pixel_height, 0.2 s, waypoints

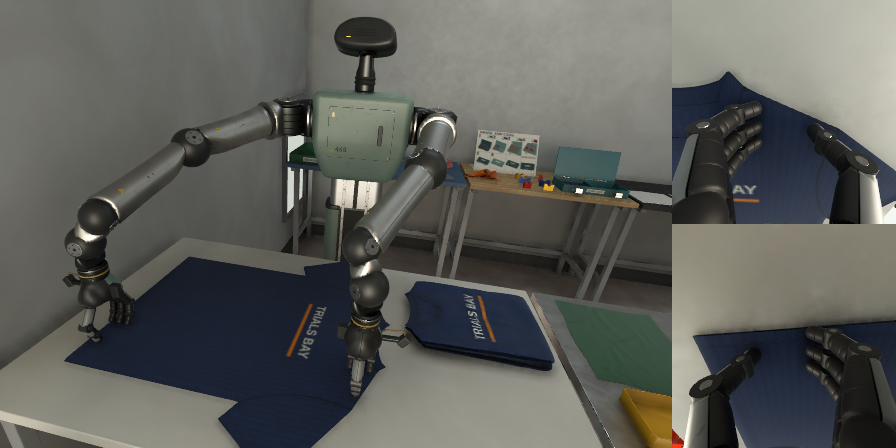R -520 626 708, 2 100 0, 20 -1 98, 52, tips 0 -36 145, 23 34 147, 0 34 147, -23 34 147. L 88 624 587, 0 100 0, -20 0 -98, 52, tips 0 36 145, 23 -34 147, 0 -34 147, -23 -34 147. Base. Camera 645, 3 41 91, 100 -6 0

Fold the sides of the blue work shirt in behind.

R108326017500499501501t500500500i500499500m500500499r500499499 L357376020500501500499t500500500i500500500m500500500r500500500 B500500500
